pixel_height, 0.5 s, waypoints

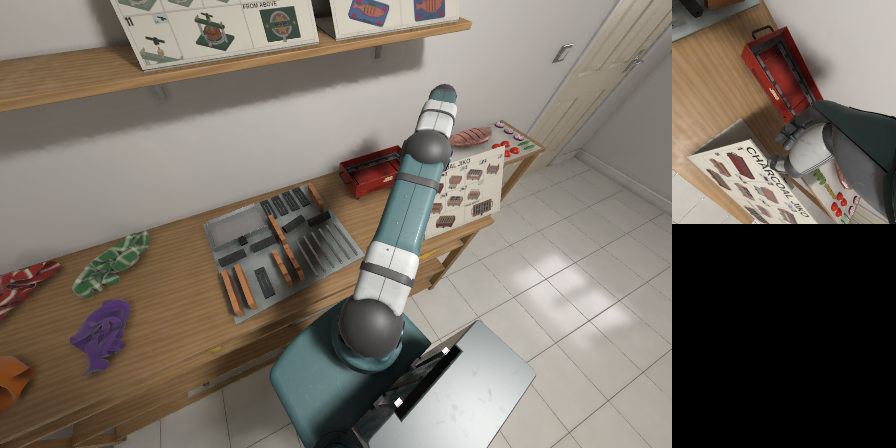R 345 596 757, 42 85 -30, -40 48 78, 22, tips 16 28 124, 21 65 126, 4 65 125. Base. Head -38 53. Camera 896, 0 80 60, 100 0 0

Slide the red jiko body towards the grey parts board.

R423157298501502501523t499486500i500515500m500514500 B500500500
